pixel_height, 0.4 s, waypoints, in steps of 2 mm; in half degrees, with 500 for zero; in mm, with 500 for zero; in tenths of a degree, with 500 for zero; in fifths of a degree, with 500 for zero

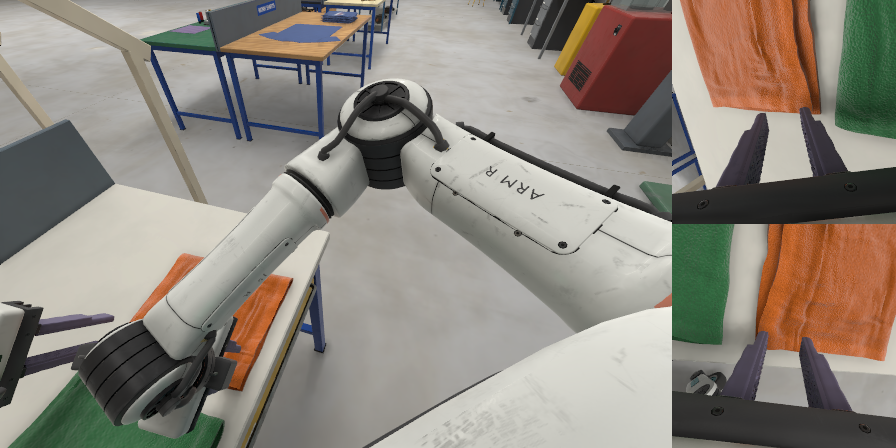R -183 489 151, -9 95 30, 24 -28 93, 38. L -433 494 206, 14 82 56, -20 57 -79, 38. Base. Head -24 46. Camera 1362, 0 72 70, 100 0 0

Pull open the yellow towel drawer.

R255343451494488501500 L098324449490490499506 B500500500
